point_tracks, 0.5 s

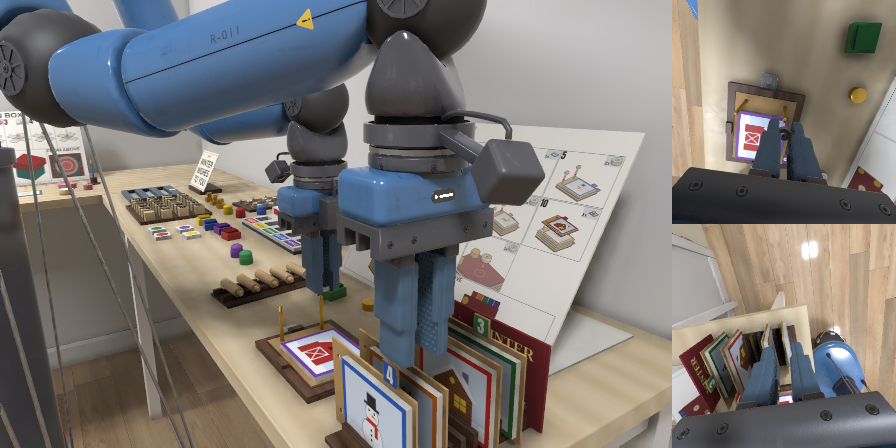R 55 81 350, 2 97 26, -86 15 -49, 19. L -17 71 633, 2 97 26, 86 -15 49, 13. Base. Camera 317, -2 -97 -26
0: (416.3, 169.3, 0.319)
1: (433.2, 330.0, 0.360)
2: (390.3, 344.5, 0.341)
10: (318.6, 186.6, 0.602)
11: (332.7, 275.9, 0.641)
12: (310.0, 281.3, 0.625)
base: (0.000, 0.000, 0.000)

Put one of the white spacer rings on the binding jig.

0: (416.4, 169.6, 0.319)
1: (433.3, 330.4, 0.360)
2: (390.4, 344.8, 0.341)
10: (316.4, 191.0, 0.608)
11: (329.9, 279.3, 0.647)
12: (308.7, 284.5, 0.631)
